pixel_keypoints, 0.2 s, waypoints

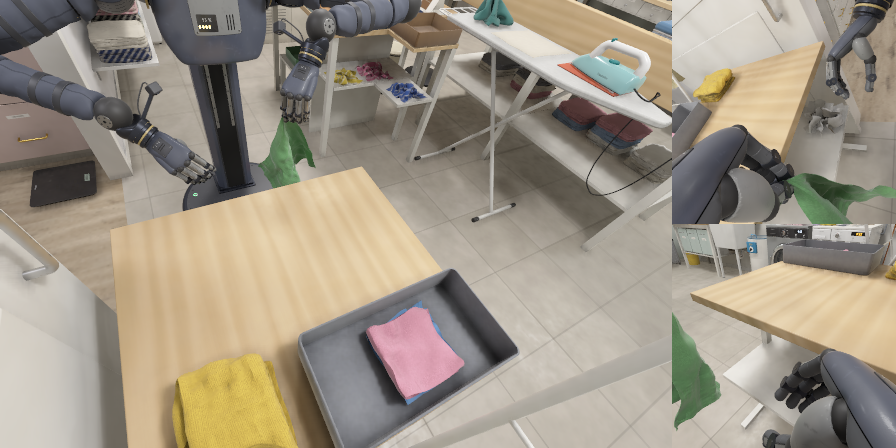R -350 -157 826, 36 21 91, 70 58 -41, 30, tips 15 24 125, 21 69 125, 4 69 125, -12 70 121, -28 71 109. L -122 -286 819, -18 62 76, 35 -68 64, 0, tips 16 -51 121, 23 -55 127, 6 -46 124, -13 -47 122, -28 -49 109. Base. Camera 1389, 12 -62 -77

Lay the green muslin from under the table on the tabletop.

R333400534366414530377430528t500500500i500501500m500500500r500499500l500500500 L455273503455336503451342504t505471480i496527487m499510494r500499500l500500500 B500500500
